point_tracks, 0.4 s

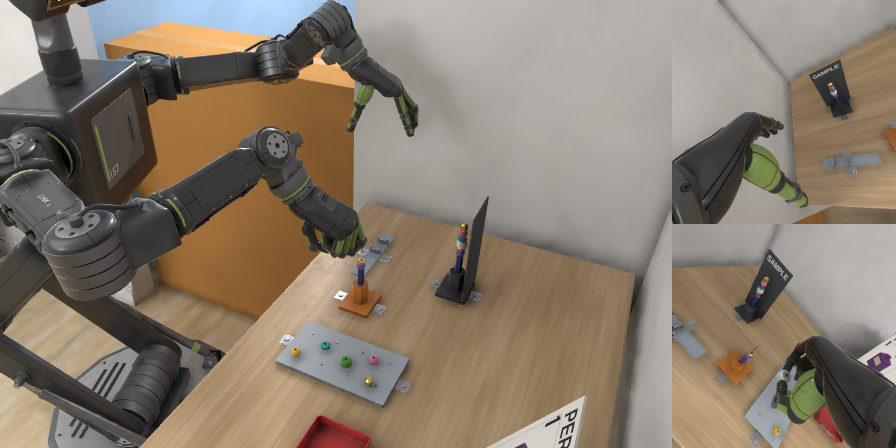R -1 55 965, 1 83 56, 98 11 -18, 5, tips 18 32 106, 18 60 108, 7 44 65, -10 41 58, -21 41 52. L 89 -190 1126, 1 83 56, -99 -7 12, 96, tips 15 12 123, 21 -106 124, 4 -106 125, -13 -107 122, -28 -104 102. Base. Camera 1515, -1 -83 -56
0: (333.6, 194.9, 0.899)
1: (327.2, 254.8, 0.968)
2: (341.6, 256.5, 0.963)
3: (0.018, 0.032, 0.106)
4: (0.018, 0.060, 0.108)
5: (0.007, 0.044, 0.065)
6: (-0.010, 0.041, 0.058)
7: (-0.021, 0.041, 0.052)
10: (382.1, 67.6, 1.059)
11: (350.6, 125.6, 1.133)
12: (409.2, 128.6, 1.119)
13: (0.015, 0.012, 0.123)
14: (0.021, -0.106, 0.124)
15: (0.004, -0.106, 0.125)
16: (-0.013, -0.107, 0.122)
17: (-0.028, -0.104, 0.102)
base: (0.000, 0.000, 0.000)

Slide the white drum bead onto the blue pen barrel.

0: (358.4, 174.4, 0.926)
1: (351.8, 234.2, 0.994)
2: (363.1, 235.5, 0.991)
3: (0.018, 0.034, 0.105)
4: (0.018, 0.055, 0.106)
5: (0.007, 0.045, 0.065)
6: (-0.011, 0.042, 0.058)
10: (382.2, 67.6, 1.059)
11: (350.7, 125.6, 1.133)
12: (409.3, 128.7, 1.119)
